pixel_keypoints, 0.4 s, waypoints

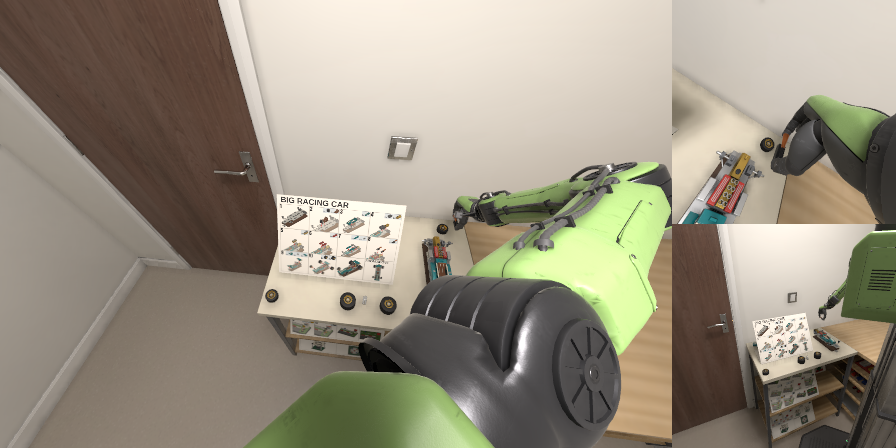R 411 -12 851, 3 57 82, 12 -82 56, 25, tips 14 19 124, 14 74 125, 7 45 63, -10 43 55. Base. Head -38 52. Camera 848, 0 -62 -79

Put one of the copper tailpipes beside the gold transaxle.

R627476548613511549612501538t501520496i503479495m500500500r500500500 B500500500
